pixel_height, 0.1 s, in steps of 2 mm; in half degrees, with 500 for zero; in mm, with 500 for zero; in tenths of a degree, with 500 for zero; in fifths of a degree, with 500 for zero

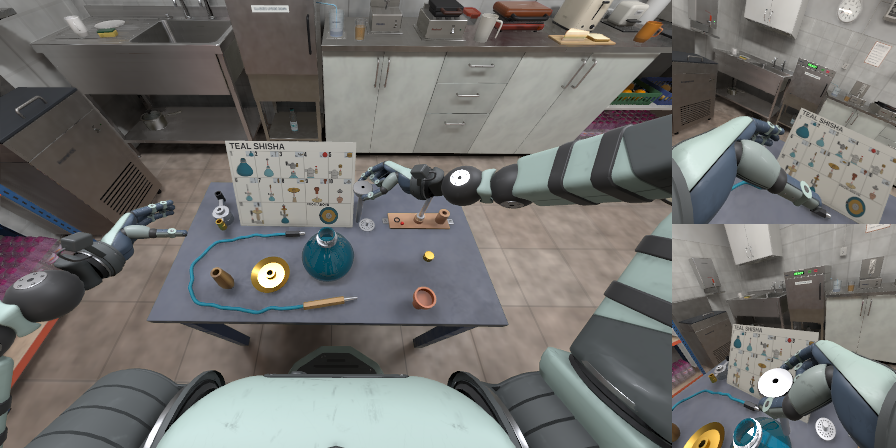R 65 374 365, -83 55 -8, -10 0 100, 27, tips 12 11 104, 11 63 105, 5 38 53, -9 36 47. L -336 376 277, 73 38 57, 63 -5 -78, 81, tips 13 10 103, 18 -89 104, 3 -89 105, -11 -90 102. Base. Head 0 55. Camera 1407, 0 82 57, 100 0 0

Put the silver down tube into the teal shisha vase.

R342188520500489500485t502523496i503478494m500500500r500500500 L174217515500500500500 B500500500
